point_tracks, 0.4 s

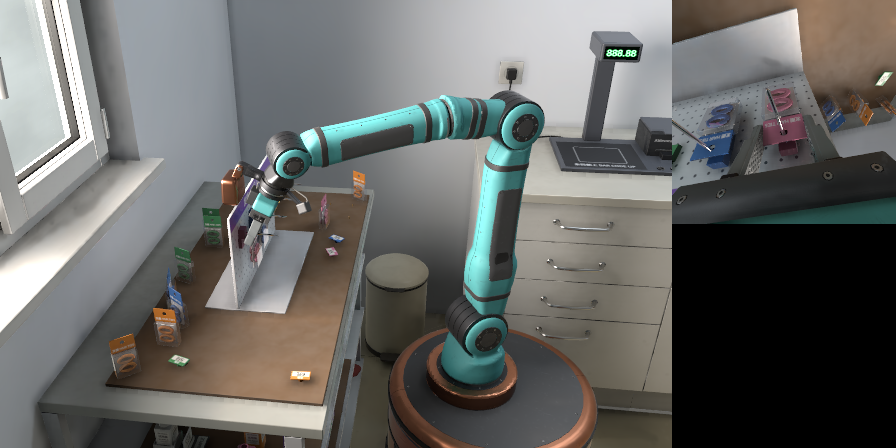R -195 23 1546, -41 77 48, -14 47 -87, 49. Camera 1768, -1 -88 -48
0: (270.3, 192.1, 1.488)
1: (255.6, 225.9, 1.576)
2: (248.2, 240.1, 1.516)

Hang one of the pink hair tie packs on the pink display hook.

0: (267.8, 192.4, 1.490)
1: (253.1, 226.3, 1.577)
2: (245.8, 240.1, 1.519)
